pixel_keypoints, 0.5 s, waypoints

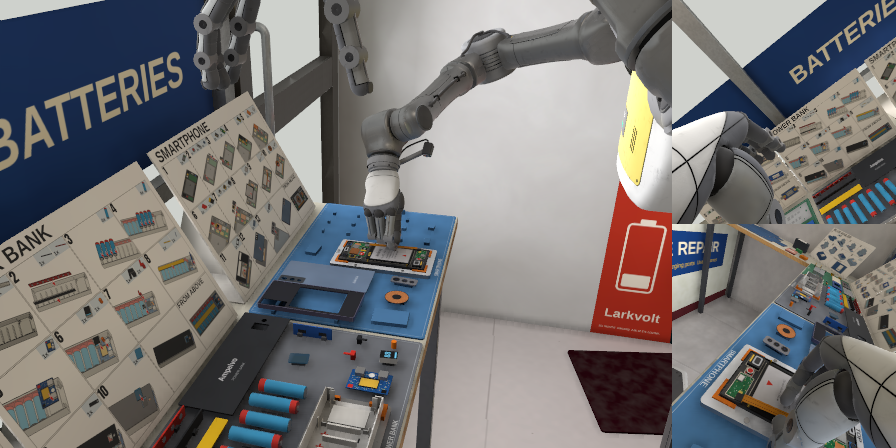R 115 43 1258, 17 92 35, -28 39 -88, 4, tips 17 36 122, 18 65 124, 7 47 80, -11 44 71. L -37 -127 540, 1 90 43, 96 11 -25, 104, tips 9 10 133, 25 -112 135, 6 -113 135, -11 -113 131. Base. Camera 1464, -1 -90 -43

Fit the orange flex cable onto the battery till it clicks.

R562447495t500500500i500499501m500500500r500500500 L450095500 B500500500
